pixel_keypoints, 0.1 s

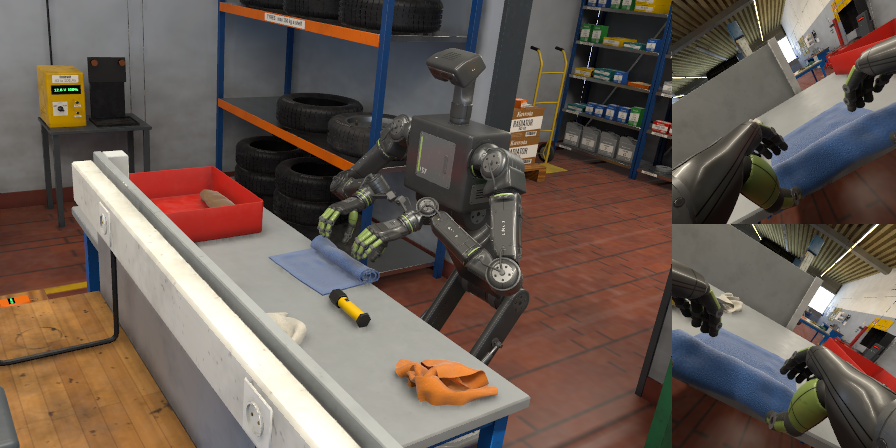R 1 39 2031, -32 95 -3, -74 -27 -61, 56, tips 15 11 124, 21 82 125, 4 83 125, -12 83 122, -28 86 110. L 83 90 1914, -50 83 25, 74 26 62, 56, tips 15 -11 124, 21 -82 125, 4 -83 125, -13 -83 121, -28 -86 109. Base. Camera 1670, 8 -93 -36

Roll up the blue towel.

R516467506509527504490514501t500495500i500505500m500505500r500505500l500504500 L552498506538554504519541501t500505500i500495500m500496500r500496500l500496500 B500500500
